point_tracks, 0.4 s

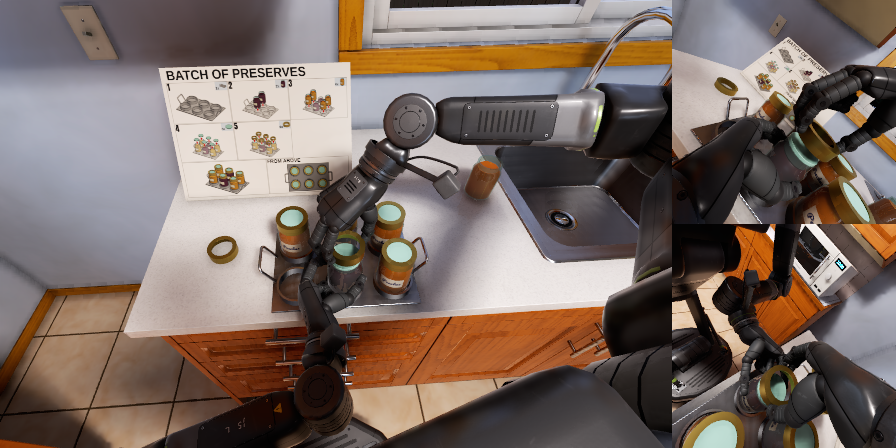R 18 37 528, 0 64 77, -87 38 -32, 54, tips 15 11 125, 25 81 125, 7 81 125, -10 43 56, -22 42 51. L 14 85 579, 58 -47 67, 81 45 -38, 59, tips 15 -10 125, 24 -84 125, 7 -84 125, -10 -43 56, -22 -41 51. Base. Head -20 50. Camera 566, 0 -65 -76
0: (347.9, 194.0, 0.436)
1: (363.9, 236.1, 0.540)
2: (326.2, 253.8, 0.516)
3: (0.015, 0.011, 0.125)
4: (0.025, 0.081, 0.125)
5: (0.007, 0.081, 0.125)
6: (-0.010, 0.043, 0.056)
7: (-0.022, 0.042, 0.051)
10: (300.5, 312.0, 0.499)
11: (360.4, 280.1, 0.564)
12: (325.6, 258.6, 0.594)
13: (0.015, -0.010, 0.125)
14: (0.024, -0.084, 0.125)
15: (0.007, -0.084, 0.125)
16: (-0.010, -0.043, 0.056)
17: (-0.022, -0.041, 0.051)
base: (0.000, 0.000, 0.000)
head: (-0.351, 0.868)

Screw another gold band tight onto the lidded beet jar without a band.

0: (346.7, 193.7, 0.437)
1: (347.2, 230.8, 0.548)
2: (342.0, 259.1, 0.510)
3: (0.018, 0.047, 0.116)
4: (0.023, 0.062, 0.122)
5: (0.006, 0.063, 0.120)
6: (-0.010, 0.044, 0.056)
7: (-0.021, 0.041, 0.051)
10: (300.2, 311.8, 0.499)
11: (356.7, 277.8, 0.567)
12: (328.4, 260.4, 0.591)
13: (0.016, -0.047, 0.117)
14: (0.022, -0.064, 0.123)
15: (0.007, -0.067, 0.122)
16: (-0.010, -0.043, 0.055)
17: (-0.021, -0.041, 0.051)
